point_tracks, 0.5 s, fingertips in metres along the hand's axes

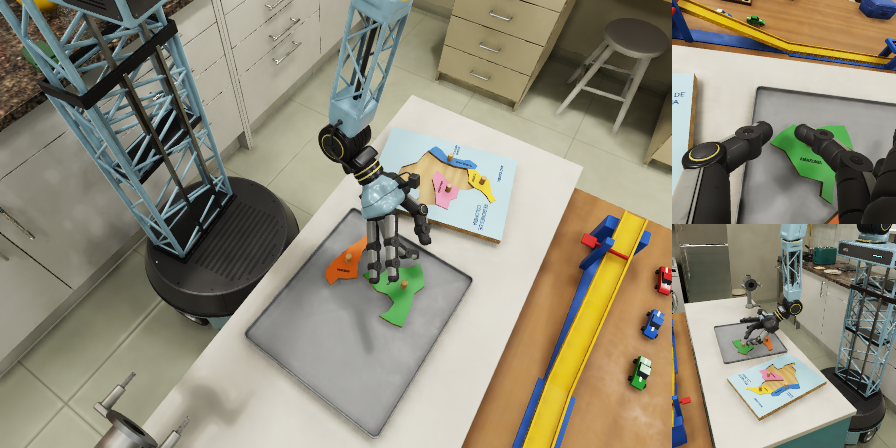R 176 43 921, 57 79 23, -60 59 -54, 25, tips 0 -26 176, 30 124 157, 0 23 178, -30 123 158. Camera 1698, 0 -53 -85
0: (386.0, 198.4, 0.894)
1: (421.1, 236.6, 0.934)
2: (410.7, 249.4, 0.909)
3 thumb: (0.000, -0.026, 0.176)
4 index: (0.030, 0.124, 0.157)
5 middle: (0.000, 0.023, 0.178)
6 ring: (-0.030, 0.123, 0.158)

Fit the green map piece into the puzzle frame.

0: (372.9, 228.8, 0.891)
1: (408.3, 266.7, 0.929)
2: (397.3, 280.0, 0.905)
4 index: (0.030, 0.124, 0.158)
6 ring: (-0.030, 0.125, 0.157)
